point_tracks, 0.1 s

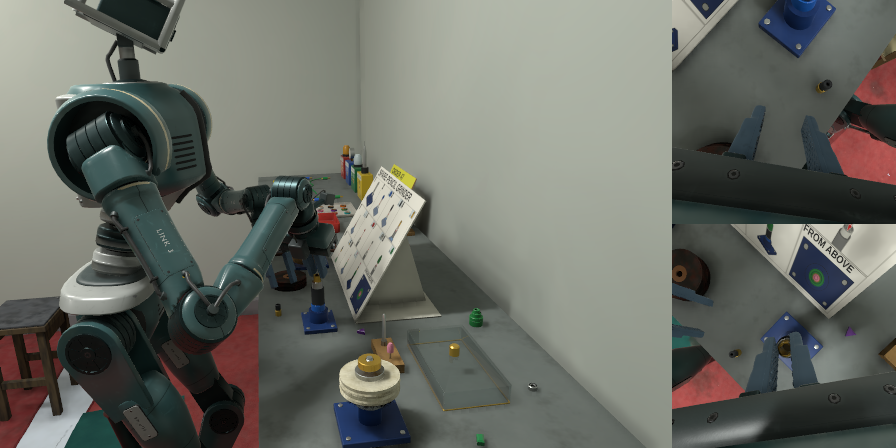R -39 98 1093, 21 75 63, 90 11 -42, 15. L -125 133 1228, 30 94 -16, -83 18 -53, 41. Base. Camera 1320, -3 -96 -28
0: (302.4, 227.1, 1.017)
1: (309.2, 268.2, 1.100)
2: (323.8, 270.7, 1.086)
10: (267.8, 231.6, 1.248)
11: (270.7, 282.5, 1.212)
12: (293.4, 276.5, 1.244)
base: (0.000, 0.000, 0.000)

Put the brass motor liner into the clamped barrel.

0: (302.5, 229.5, 1.018)
1: (312.4, 271.0, 1.099)
2: (320.8, 272.4, 1.090)
10: (267.7, 231.7, 1.248)
11: (270.6, 282.6, 1.212)
12: (293.3, 276.5, 1.244)
